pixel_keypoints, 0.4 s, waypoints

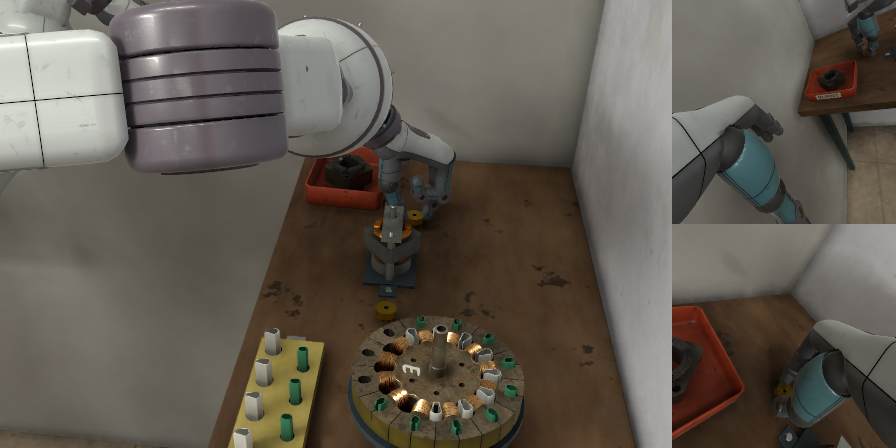R 115 -18 1140, 0 83 56, 94 -20 29, 7, tips 21 39 153, 23 79 155, 8 54 86. L -270 -206 1219, 0 83 56, -89 26 -37, 119, tips 21 14 152, 30 -130 154, 6 -130 154. Base. Camera 652, 0 -83 -56

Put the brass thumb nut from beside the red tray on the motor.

R581367497570477498582474496t502514496i502486496m500500495 B500500500
